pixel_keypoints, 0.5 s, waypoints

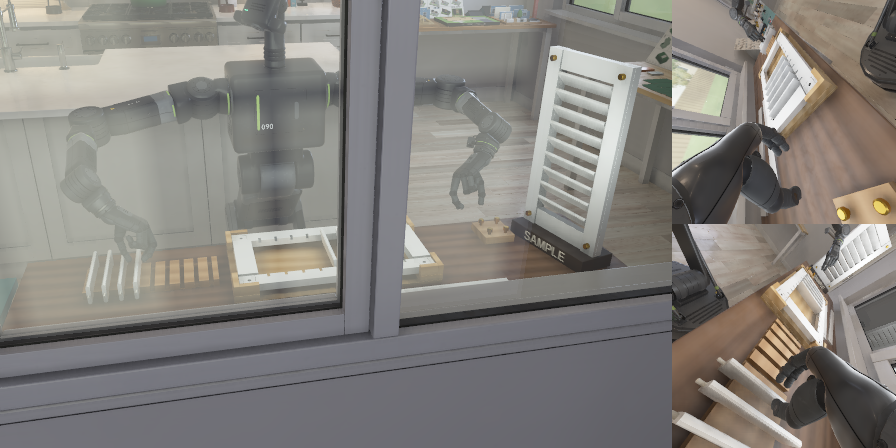R -500 81 1616, 3 97 25, 98 -9 20, 22, tips 15 29 124, 24 65 125, 6 66 125, -10 40 66, -21 39 60. L 374 -60 1802, 15 99 6, 92 -16 35, 53, tips 15 -13 124, 24 -81 126, 6 -81 125, -10 -40 66, -22 -39 59. Base. Camera 1653, 1 -89 -45

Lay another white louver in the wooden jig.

R296490507296560508307558506t500506500i500491500m500493500r500500500l500500500 L626403500644464501620469499t500500500i500500500m500500500r500501499l501500500 B500500500
